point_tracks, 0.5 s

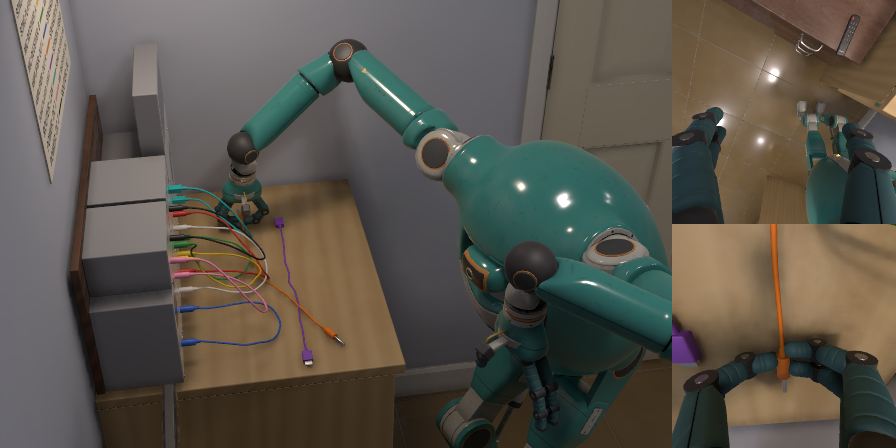R -225 2 2246, -9 72 69, -97 10 -23, 7, tips 0 -14 128, 12 8 129, -12 11 130. L 269 249 1441, 1 81 58, -53 -49 69, 126, tips 0 75 145, 12 -74 147, -12 -74 147. Base. Camera 1305, -1 -81 -58
0: (241.2, 186.1, 2.164)
1: (245.5, 223.5, 2.249)
2: (234.3, 224.6, 2.243)
3: (0.000, -0.014, 0.128)
4: (0.012, 0.008, 0.129)
5: (-0.012, 0.011, 0.130)
10: (520.8, 328.1, 1.371)
11: (481.8, 359.0, 1.491)
12: (545.5, 417.7, 1.390)
13: (0.000, 0.075, 0.145)
14: (0.012, -0.074, 0.147)
15: (-0.012, -0.074, 0.147)
base: (0.000, 0.000, 0.000)

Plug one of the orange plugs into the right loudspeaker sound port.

0: (241.5, 186.6, 2.165)
1: (244.5, 224.0, 2.250)
2: (236.1, 224.9, 2.245)
3: (0.000, 0.008, 0.112)
4: (0.012, -0.010, 0.118)
5: (-0.012, -0.009, 0.118)
10: (520.5, 328.0, 1.371)
11: (481.5, 358.9, 1.491)
12: (545.2, 417.6, 1.390)
